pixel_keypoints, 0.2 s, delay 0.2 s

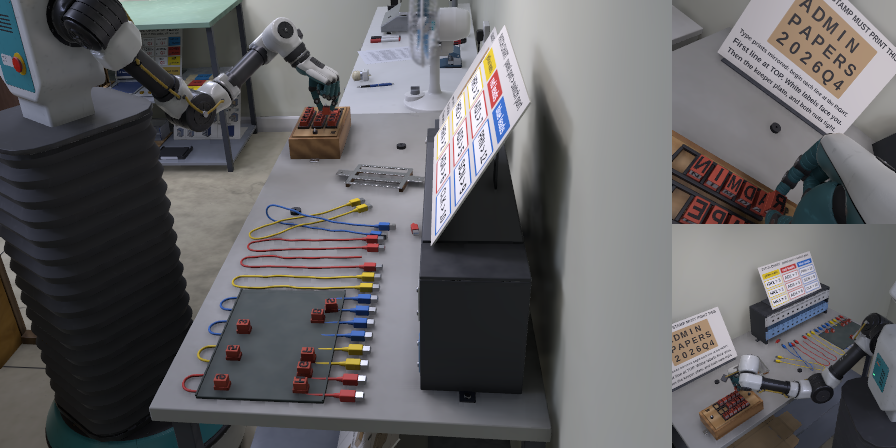R -25 -316 1844, 7 87 48, 98 4 -20, 7, tips 15 31 124, 15 61 126, 6 45 63, -10 42 56, -22 41 51. Base. Camera 1570, -7 -87 -48

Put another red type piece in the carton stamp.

R487257500487323500494323501t501509497i501492498m500500500r500500500l500500500 B538533529
